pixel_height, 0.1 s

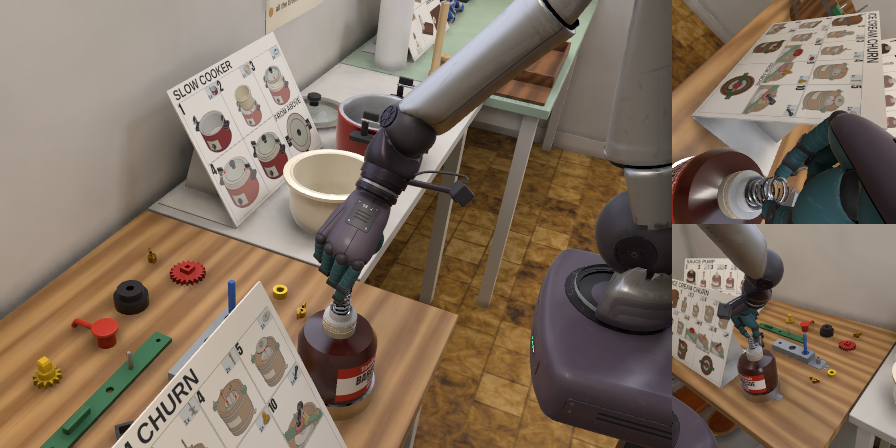R 54 596 716, -18 98 8, -41 0 -91, 10, tips 15 29 124, 16 63 125, 7 45 63, -10 42 56, -22 42 50. Base. Camera 795, 4 56 83, 100 -7 0

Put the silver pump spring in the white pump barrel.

R341300179500500500490t501511498i501489497m500500500r500499501l500500500 B500500500
